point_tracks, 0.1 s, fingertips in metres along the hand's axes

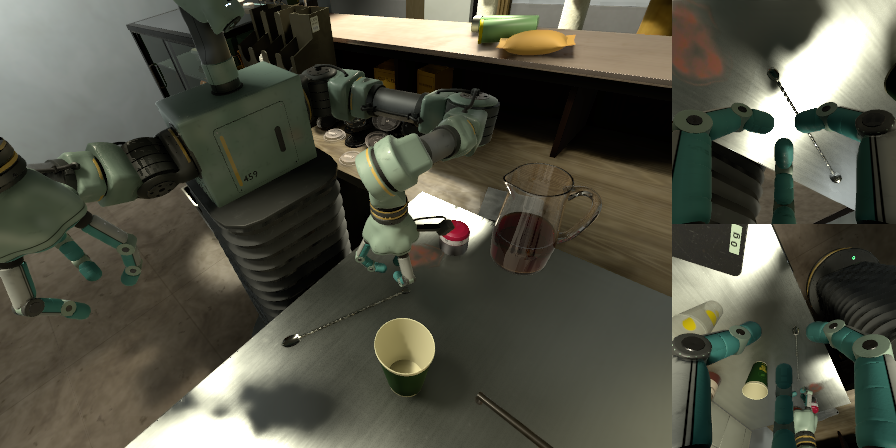R -279 71 402, 16 72 68, 22 -69 68, 47, tips 0 -32 147, 27 16 146, -27 16 146. L 109 90 656, 15 72 68, 38 59 -71, 21, tips 0 19 133, 16 -9 132, -16 -9 132. Camera 1519, -15 -72 -68
0: (17.7, 206.5, 0.321)
1: (76.6, 307.9, 0.379)
2: (116.7, 261.2, 0.425)
3 thumb: (0.000, -0.032, 0.147)
4 index: (0.027, 0.016, 0.146)
5 middle: (-0.027, 0.016, 0.146)
10: (389.1, 225.2, 0.574)
11: (397.3, 277.5, 0.641)
12: (386.5, 262.7, 0.671)
13 thumb: (0.000, 0.019, 0.133)
14 index: (0.016, -0.009, 0.132)
15 middle: (-0.016, -0.009, 0.132)

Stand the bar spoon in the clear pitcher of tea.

0: (17.7, 206.5, 0.321)
1: (76.5, 308.1, 0.379)
2: (116.9, 261.0, 0.425)
10: (389.7, 235.0, 0.593)
11: (397.6, 284.9, 0.659)
12: (387.1, 270.1, 0.689)
